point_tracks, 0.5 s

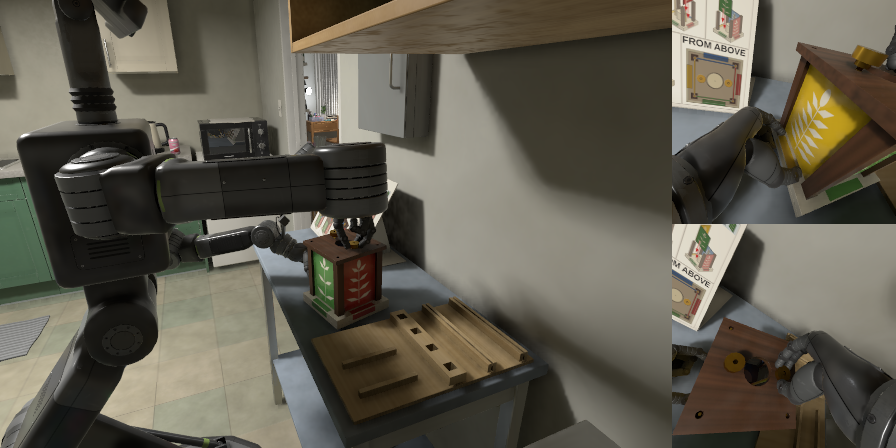R 39 43 890, 2 94 35, 96 -11 25, 15, tips 8 32 123, 24 60 124, 6 65 125, -10 41 57, -22 42 51. L -19 155 1033, 45 81 -37, -82 22 -52, 38, tips 17 -11 124, 16 -83 126, 6 -44 73, -10 -40 65, -21 -39 58. Base. Camera 540, -2 -94 -35
0: (351.2, 192.4, 0.848)
1: (344.4, 242.1, 0.886)
2: (358.4, 240.2, 0.895)
3: (0.008, 0.032, 0.123)
4: (0.024, 0.060, 0.124)
5: (0.006, 0.065, 0.125)
6: (-0.010, 0.041, 0.057)
7: (-0.022, 0.042, 0.051)
10: (309.5, 243.1, 1.077)
11: (319.2, 282.4, 1.017)
12: (336.7, 276.2, 1.048)
13: (0.017, -0.011, 0.124)
14: (0.016, -0.083, 0.126)
15: (0.006, -0.044, 0.073)
16: (-0.010, -0.040, 0.065)
17: (-0.021, -0.039, 0.058)
base: (0.000, 0.000, 0.000)

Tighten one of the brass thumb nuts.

0: (352.4, 192.1, 0.847)
1: (344.1, 241.8, 0.885)
2: (361.0, 240.1, 0.892)
3: (0.010, 0.029, 0.123)
4: (0.024, 0.064, 0.124)
5: (0.006, 0.068, 0.125)
7: (-0.021, 0.042, 0.051)
10: (309.6, 244.3, 1.078)
11: (318.8, 283.9, 1.018)
12: (336.9, 277.4, 1.049)
13: (0.015, -0.009, 0.124)
14: (0.015, -0.084, 0.126)
15: (0.006, -0.044, 0.072)
17: (-0.021, -0.040, 0.058)
